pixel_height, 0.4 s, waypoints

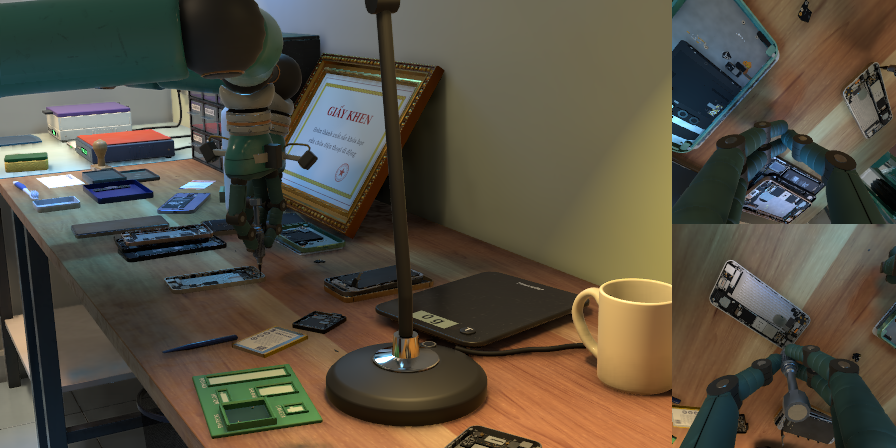R -118 330 1227, 1 100 0, 49 -1 87, 3, tips 0 -9 145, 12 9 146, -12 13 145. L -137 353 1381, -20 95 -23, -34 -29 -90, 0, tips 0 6 145, 12 -4 146, -12 -3 146. Base. Camera 391, -1 25 97, 100 2 0

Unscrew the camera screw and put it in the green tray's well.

R255239060499405500497t500521489i500489495m500478490 L251227038t500498499i500502499m500502500 B500500500
